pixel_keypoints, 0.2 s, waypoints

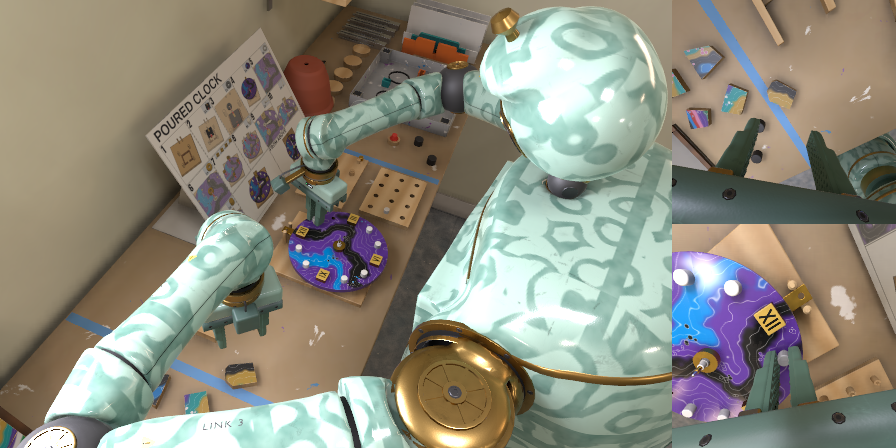R -42 -15 1082, -7 66 75, -73 -55 41, 11. L -141 163 789, -10 65 75, 92 -24 32, 50. Base. Camera 867, 9 -66 -75

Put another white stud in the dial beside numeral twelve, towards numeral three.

R482427505483495506475485503 L403592501428649501382670501
